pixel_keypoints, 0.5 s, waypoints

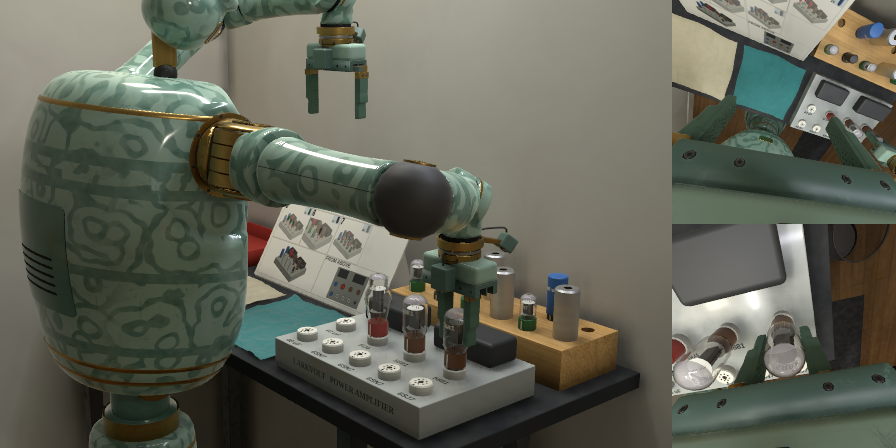R 184 165 1420, 1 97 24, 62 19 -76, 38. L 1 -213 1748, 1 97 24, 72 16 -67, 110. Base. Camera 624, 0 -97 -24

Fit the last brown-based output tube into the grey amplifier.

R622558501608664499632677503 L499231500
